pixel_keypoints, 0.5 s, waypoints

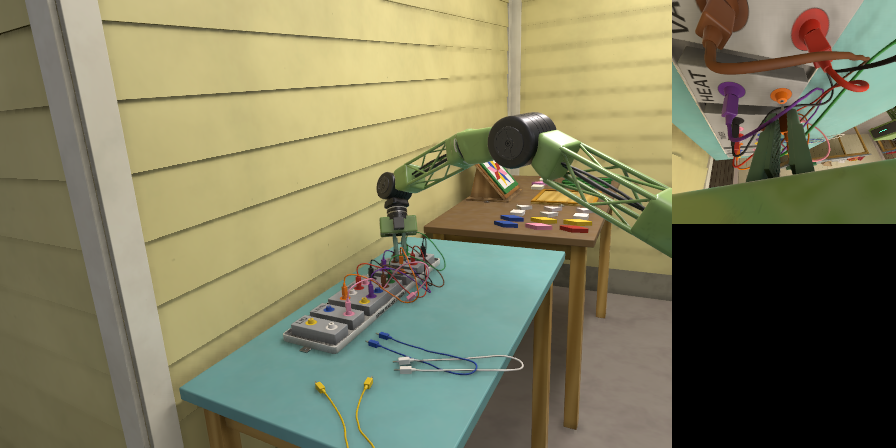R 196 114 1478, 4 95 -31, 100 -7 -7, 11. Base. Camera 1400, -8 -96 -26

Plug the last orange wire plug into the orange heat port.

R560508503561564503568564504 B500500500
